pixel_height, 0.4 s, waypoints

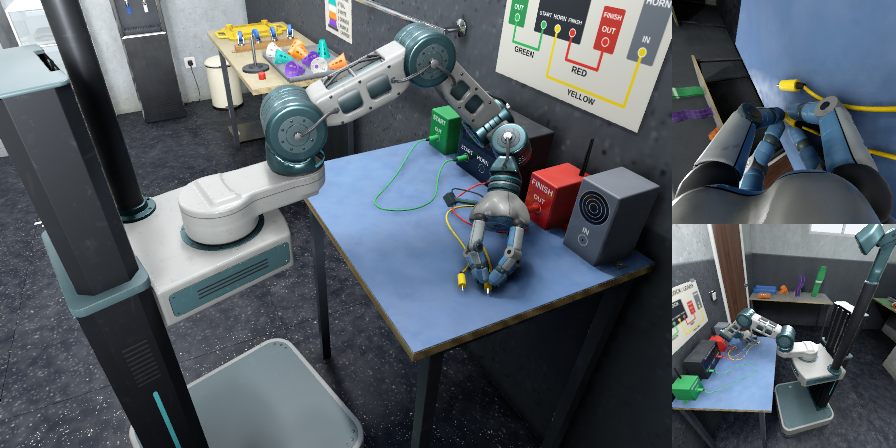R 262 589 647, -26 64 -72, 82 54 19, 14, tips 0 -12 158, 20 0 157, 0 21 156, -11 0 159. Base. Camera 614, -2 58 81, 100 4 0

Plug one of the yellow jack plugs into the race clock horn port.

R488276021500500501494t500504497i497500499m500498499r507500497 B500500500
